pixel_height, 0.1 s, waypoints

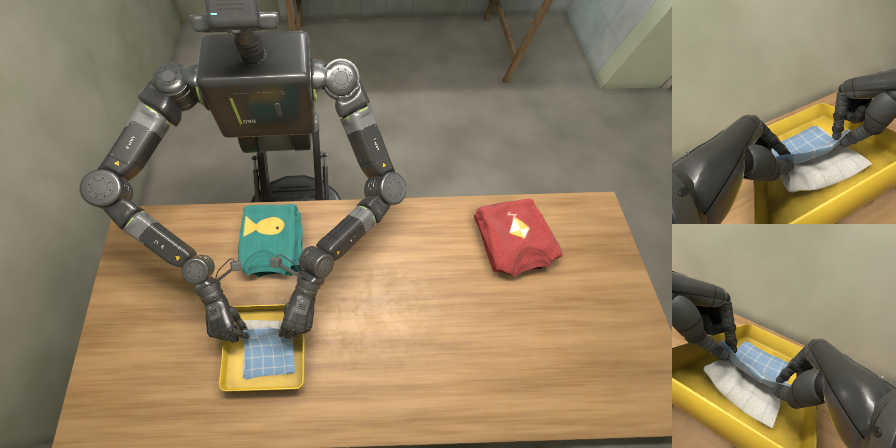R -259 1029 143, 42 86 -29, 13 -38 -92, 0, tips 14 35 125, 17 51 126, 7 45 63, -10 43 56, -22 42 51. L -155 1018 149, -40 86 -33, 5 38 92, 0, tips 14 -38 126, 16 -53 126, 6 -45 62, -10 -43 56, -22 -42 51. Base. Camera 1074, -1 91 42, 100 1 0

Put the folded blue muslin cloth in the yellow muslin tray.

R244334045500500500501t501503499i499504500m500500509r500498507l500498505 L281331058501500500500t501498498i500499500m500501508r500502508l500502506 B500500500
